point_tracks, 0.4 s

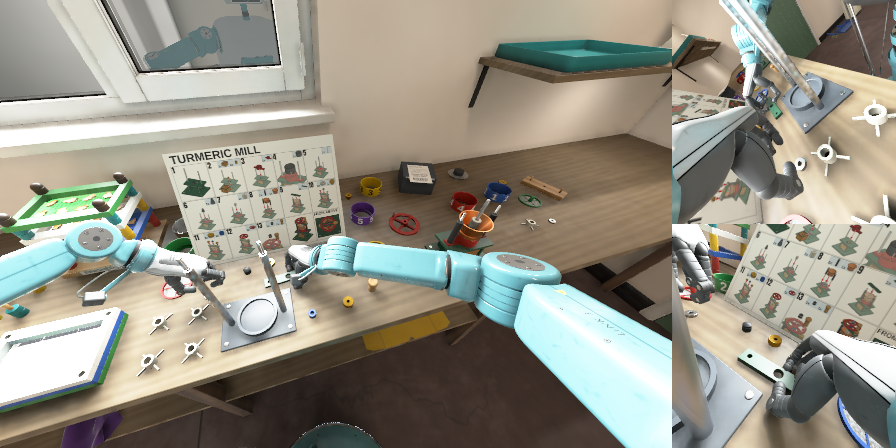R -121 143 603, -38 75 54, -44 -66 61, 10, tips 18 29 106, 18 63 108, 6 44 65. L -313 156 538, 4 70 71, -96 22 -16, 19, tips 17 -23 106, 17 -70 107, 6 -44 74. Base. Head 0 45. Camera 524, 0 -71 -71
0: (303.5, 245.1, 0.538)
1: (291.9, 280.9, 0.594)
2: (288.4, 271.9, 0.612)
3: (0.018, 0.029, 0.106)
4: (0.018, 0.063, 0.108)
5: (0.006, 0.044, 0.065)
10: (177.6, 258.5, 0.452)
11: (196.0, 290.0, 0.535)
12: (213.0, 285.7, 0.541)
13: (0.017, -0.023, 0.106)
14: (0.017, -0.070, 0.107)
15: (0.006, -0.044, 0.074)
base: (0.000, 0.000, 0.000)
head: (0.001, 0.785)

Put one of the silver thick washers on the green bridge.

0: (303.7, 245.9, 0.540)
1: (291.6, 280.0, 0.599)
2: (289.2, 274.0, 0.611)
3: (0.017, 0.034, 0.104)
4: (0.020, 0.054, 0.104)
5: (0.006, 0.044, 0.064)
10: (184.6, 267.9, 0.477)
11: (201.2, 296.6, 0.559)
12: (217.3, 292.5, 0.566)
13: (0.016, -0.024, 0.107)
15: (0.006, -0.044, 0.075)
